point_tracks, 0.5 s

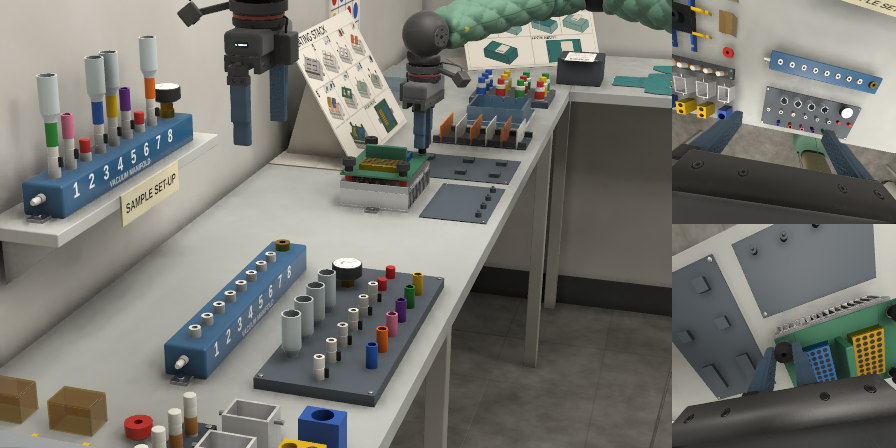R 169 -164 2190, 0 94 34, -41 31 -86, 23. L -92 -124 1378, 0 94 34, 31 -32 90, 110. Base. Camera 678, 0 -94 -34
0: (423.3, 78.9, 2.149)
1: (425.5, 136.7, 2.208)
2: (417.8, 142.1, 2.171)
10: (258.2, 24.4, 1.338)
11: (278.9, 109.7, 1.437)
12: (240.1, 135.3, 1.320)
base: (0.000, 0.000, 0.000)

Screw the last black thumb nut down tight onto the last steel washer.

0: (422.9, 78.8, 2.149)
1: (430.2, 139.1, 2.191)
2: (412.3, 139.4, 2.189)
10: (258.1, 24.7, 1.338)
11: (278.7, 110.1, 1.437)
12: (239.9, 135.5, 1.320)
